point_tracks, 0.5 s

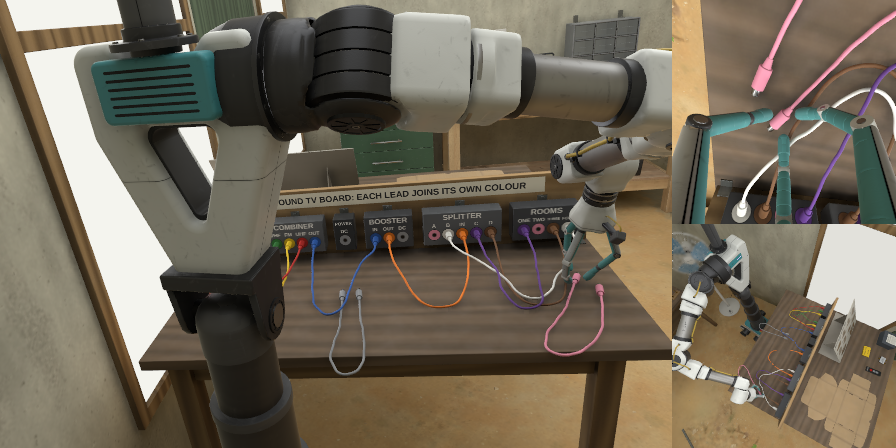R 531 110 1088, 8 78 62, -93 -17 33, 32, tips 0 -23 199, 20 11 200, -19 11 200. Base. Camera 616, -11 -91 -40
0: (587.2, 230.8, 1.014)
1: (587.3, 274.9, 1.080)
2: (561.8, 270.2, 1.097)
3: (0.000, -0.023, 0.199)
4: (0.020, 0.011, 0.200)
5: (-0.019, 0.011, 0.200)
base: (0.000, 0.000, 0.000)

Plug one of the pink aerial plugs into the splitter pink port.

0: (586.2, 235.6, 1.019)
1: (584.2, 278.7, 1.086)
2: (562.1, 274.4, 1.101)
3: (0.000, -0.019, 0.199)
4: (0.016, 0.008, 0.200)
5: (-0.015, 0.009, 0.200)
